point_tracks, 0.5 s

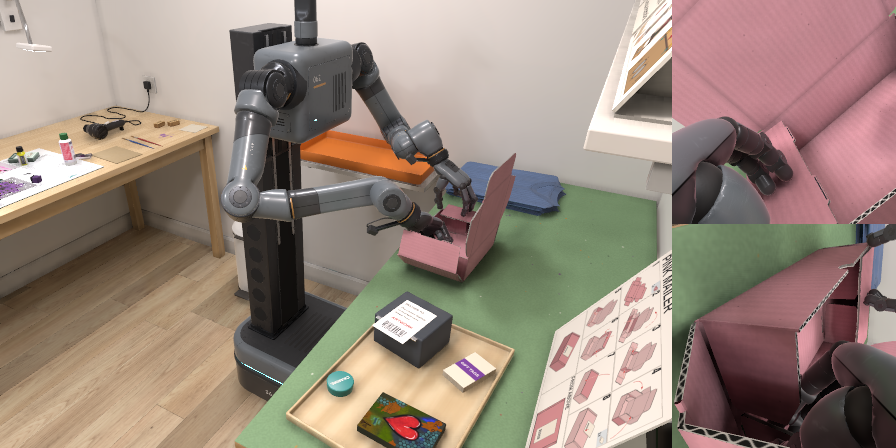R 270 88 1262, 52 85 -13, 55 -21 81, 3, tips 17 35 124, 24 55 125, 6 53 124, -14 43 56. L 334 -48 1442, 4 88 47, -82 -24 52, 58, tips 17 -10 123, 27 -85 125, 6 -83 124, -13 -40 67. Base. Camera 741, 1 -87 -49
0: (416.7, 217.8, 1.278)
1: (440.7, 259.3, 1.253)
2: (444.1, 256.9, 1.271)
3: (0.017, 0.035, 0.124)
4: (0.024, 0.055, 0.125)
5: (0.006, 0.053, 0.124)
6: (-0.014, 0.043, 0.056)
10: (454.4, 167.4, 1.385)
11: (438.9, 203.5, 1.462)
12: (464.4, 209.5, 1.421)
13: (0.017, -0.010, 0.123)
14: (0.027, -0.085, 0.125)
15: (0.006, -0.083, 0.124)
16: (-0.013, -0.040, 0.067)
base: (0.000, 0.000, 0.000)

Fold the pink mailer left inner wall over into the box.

0: (417.3, 181.5, 1.210)
1: (426.6, 232.0, 1.207)
2: (436.4, 224.2, 1.251)
3: (0.017, 0.020, 0.124)
4: (0.025, 0.073, 0.125)
5: (0.006, 0.073, 0.124)
6: (-0.013, 0.040, 0.065)
10: (464.5, 170.3, 1.385)
11: (447.8, 199.0, 1.484)
12: (463.9, 213.7, 1.427)
13: (0.017, -0.009, 0.123)
14: (0.027, -0.084, 0.125)
15: (0.006, -0.087, 0.126)
16: (-0.013, -0.041, 0.067)
